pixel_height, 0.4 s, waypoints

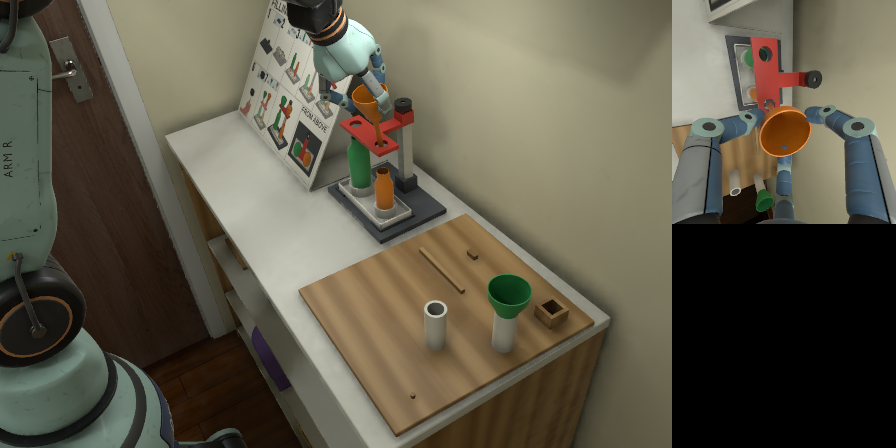R 6 448 834, 33 90 30, 94 -32 -6, 51, tips 0 -33 146, 31 17 146, -28 17 146. Base. Camera 714, -7 65 76, 99 11 0

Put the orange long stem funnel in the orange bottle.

R377116225490500510485t500508498i490494497m511495497
